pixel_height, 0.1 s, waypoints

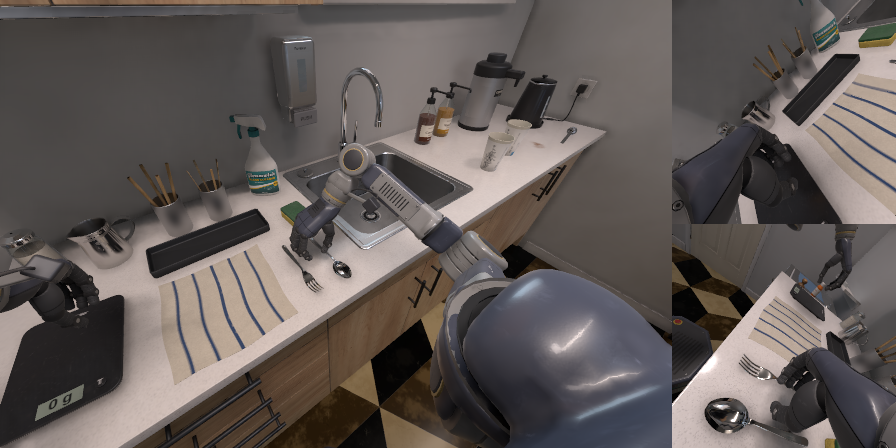R -48 457 416, 0 100 0, -89 0 -47, 27, tips 16 27 124, 21 67 125, 4 70 125, -12 71 122, -28 73 109. L -414 379 216, 0 100 0, 36 0 -93, 24, tips 15 -27 124, 21 -65 125, 4 -66 125, -12 -66 122, -28 -68 109. Base. Camera 514, 0 66 75, 100 0 0

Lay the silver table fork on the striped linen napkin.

R301258037500477500503t499496501i500503501m500500501r500500500l500500500 L072325115500503500499t500499500i500499499m500501500r500500500l500500500 B499500500
